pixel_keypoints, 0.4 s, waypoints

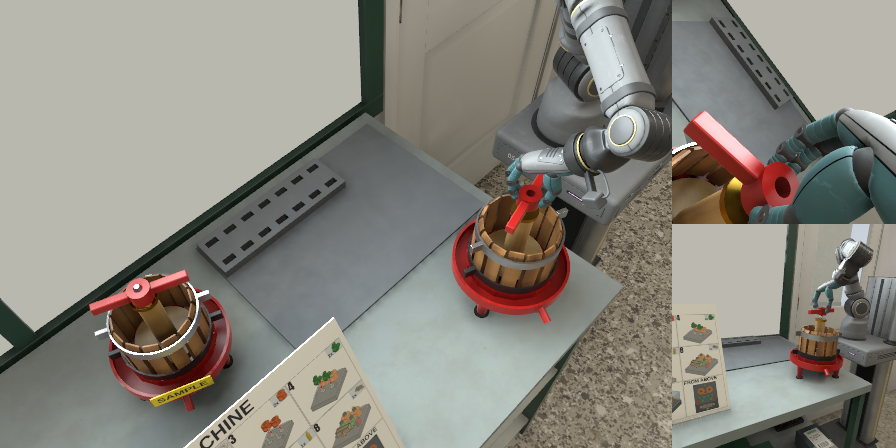R 307 -44 966, 5 59 81, -80 -46 38, 29, tips 12 18 104, 20 59 105, 5 60 105. Base. Camera 1024, -6 -59 -80

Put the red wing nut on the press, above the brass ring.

R709380500708469498675446502t500495500i500505500m500505500 B500500500
